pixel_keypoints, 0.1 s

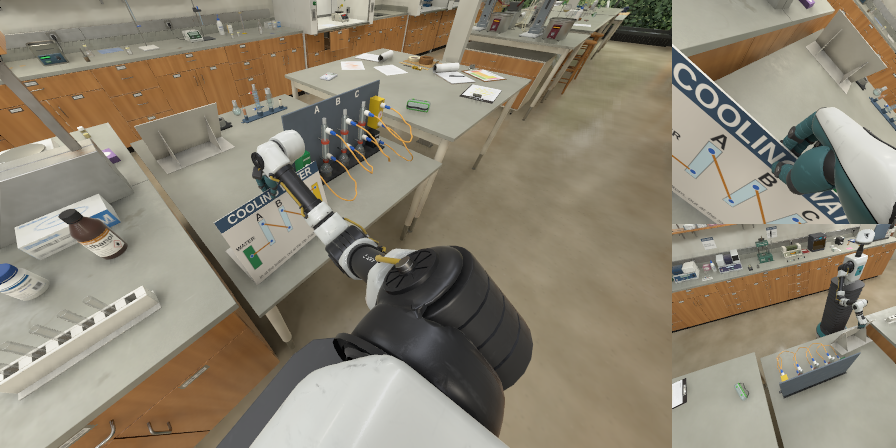R -218 -100 757, 2 67 74, -85 -38 37, 0, tips 16 41 124, 21 54 125, 5 53 123, -12 51 121, -27 53 109. Base. Head -51 49. Camera 778, 0 -66 -75

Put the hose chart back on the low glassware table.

R423410529435456523431453523t502527487i498479489m500496498r501495498l500500500 B500500500
